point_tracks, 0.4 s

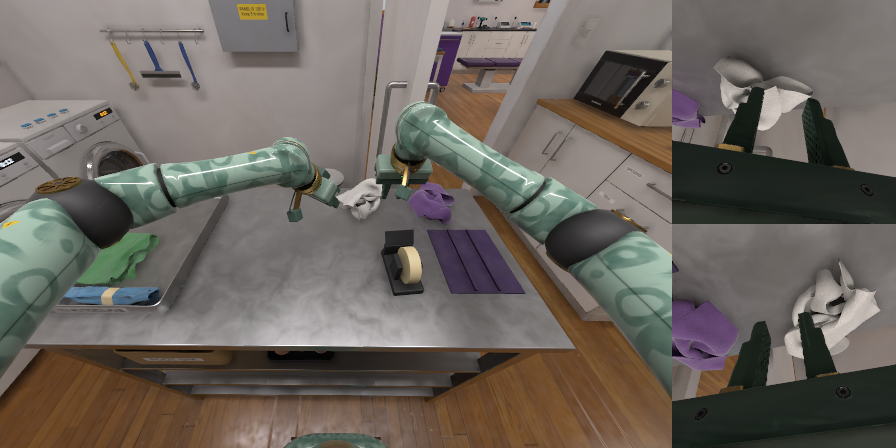R 143 -78 576, -1 42 91, -100 0 -1, 26. L -20 -64 613, 34 25 91, -81 -42 41, 36. Base. Head 0 45. Camera 476, 0 -71 -71
0: (404.3, 161.5, 0.467)
1: (399.7, 192.6, 0.576)
2: (381.7, 192.6, 0.576)
10: (308.3, 181.1, 0.504)
11: (320.0, 195.7, 0.624)
12: (336.1, 203.3, 0.601)
base: (0.000, 0.000, 0.000)
head: (0.000, 0.786)

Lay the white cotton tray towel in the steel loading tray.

0: (401.8, 164.8, 0.470)
1: (395.4, 194.7, 0.581)
2: (378.8, 194.3, 0.579)
10: (302.6, 183.3, 0.509)
11: (319.9, 194.8, 0.627)
12: (331.5, 204.9, 0.605)
head: (-0.001, 0.786)
